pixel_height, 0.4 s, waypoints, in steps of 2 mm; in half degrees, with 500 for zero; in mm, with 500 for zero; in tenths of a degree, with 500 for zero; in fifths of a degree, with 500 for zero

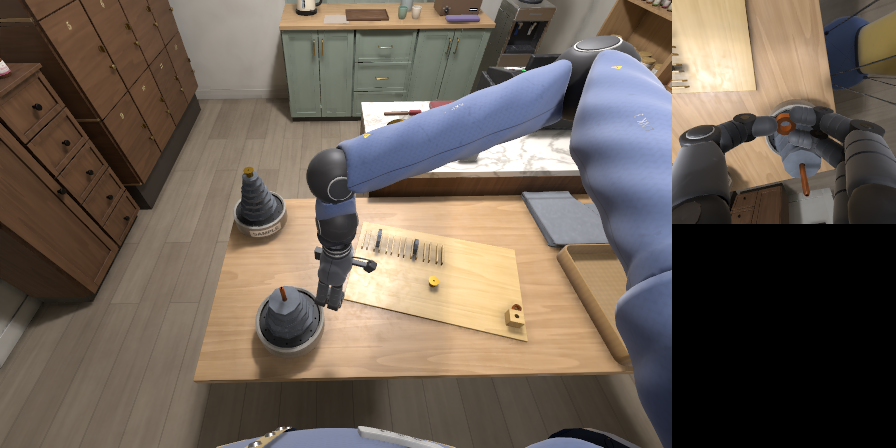R 0 693 366, 0 100 0, -34 0 -94, 12, tips 0 -19 158, 15 15 160, -15 16 160. Base. Head 0 50. Camera 1727, 0 77 64, 100 0 0

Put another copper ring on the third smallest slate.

R292280539500448500488t500503499i500496498m500495498 B500500500
